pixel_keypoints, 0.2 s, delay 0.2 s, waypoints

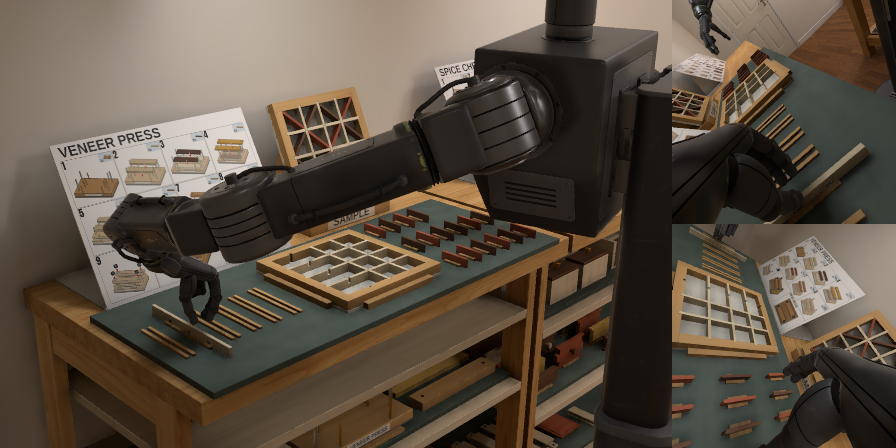R 238 -107 1835, 0 94 35, -100 -1 2, 81, tips 13 -11 103, 20 89 104, 5 90 105, -9 33 56, -18 32 50. L -213 144 1470, 1 94 35, -72 25 -65, 12, tips 13 -27 105, 20 -52 105, 5 -51 105, -8 -34 56, -18 -33 50. Base. Camera 705, 0 -94 -35

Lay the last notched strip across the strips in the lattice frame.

R622328500t500500500i500500500r500500500l500500500 L359545504354656502373645504t500501500i499500500m498500499r500501500l500500500 B501501500
